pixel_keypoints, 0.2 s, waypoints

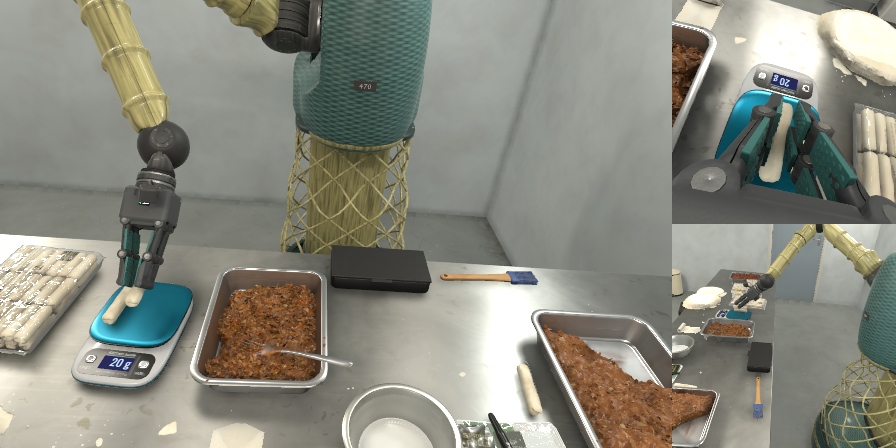R -326 86 744, -11 97 -22, -99 -10 3, 15. Camera 598, 8 -84 -54

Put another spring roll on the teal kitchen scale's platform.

R317486508311592509294589509
